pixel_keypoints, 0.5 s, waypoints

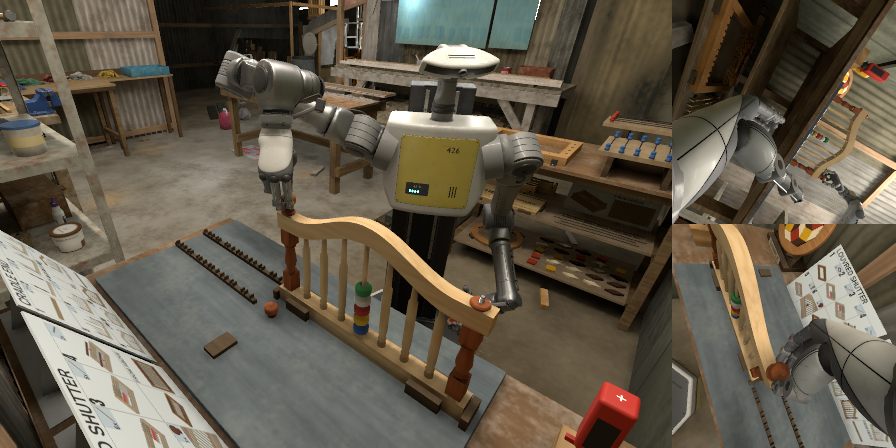R -106 -60 786, 1 65 76, -7 76 -65, 26, tips 15 29 134, 26 72 135, 7 71 135, -11 46 60. L 393 255 1111, -60 -58 -55, 39 -81 43, 104, tips 9 10 133, 25 -112 135, 6 -113 135, -11 -113 131. Base. Camera 1395, 2 -87 -49

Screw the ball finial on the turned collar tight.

R428385533456454484444463517t500510498i498496499m500496499r500499501 L640647500630595500621650500 B500500500
